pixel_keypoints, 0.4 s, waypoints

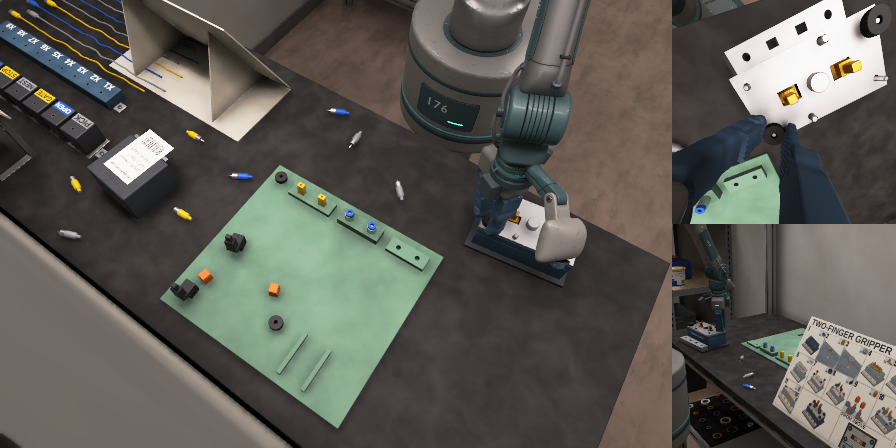R 279 1 827, 5 59 80, 33 75 -58, 24. Base. Camera 810, -1 -49 -87

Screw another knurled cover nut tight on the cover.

R673430498653492489655506505 B501500500
